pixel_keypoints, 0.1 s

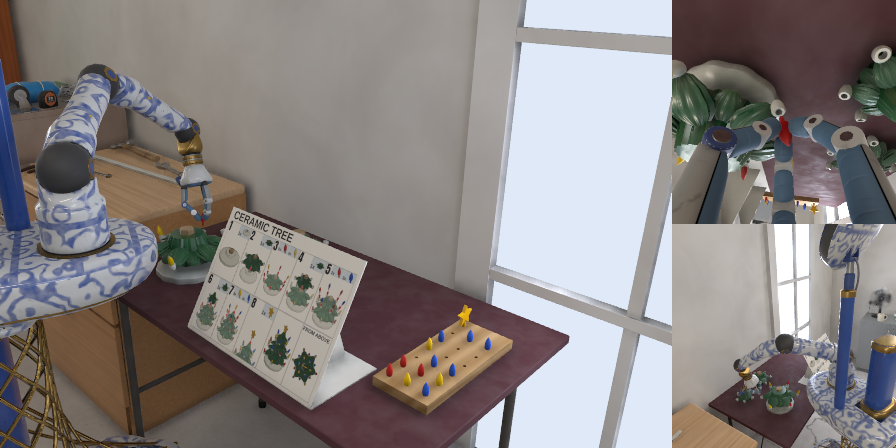R -390 -25 1836, 17 98 4, 95 -18 25, 9, tips 0 -12 146, 12 7 146, -11 6 147. Base. Camera 1514, 1 -93 -37

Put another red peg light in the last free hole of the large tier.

R360429497363490500370489498t500506497i494496497m507495496 B500500500
